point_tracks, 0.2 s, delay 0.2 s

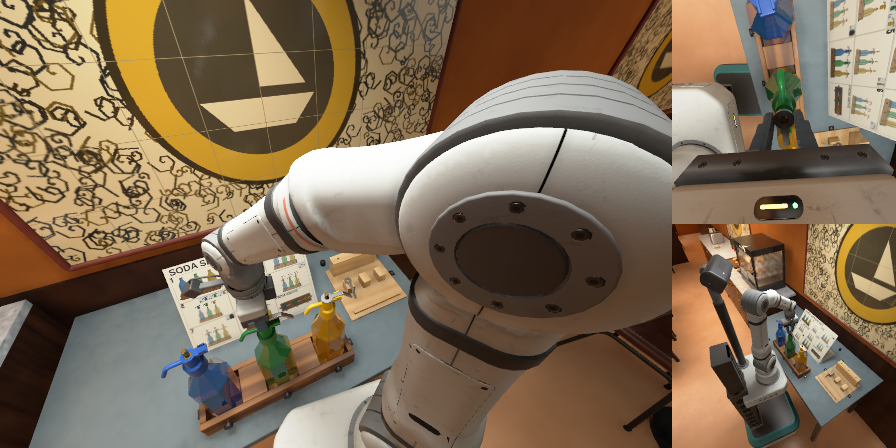R -164 204 536, 0 76 65, -35 -62 71, 27. Base. Camera 1578, 0 -76 -65
0: (246.8, 284.5, 0.458)
1: (260.9, 327.3, 0.520)
2: (258.0, 308.1, 0.553)
base: (0.000, 0.000, 0.000)

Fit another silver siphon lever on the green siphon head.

0: (247.8, 287.5, 0.464)
1: (261.4, 327.5, 0.529)
2: (259.1, 312.1, 0.556)
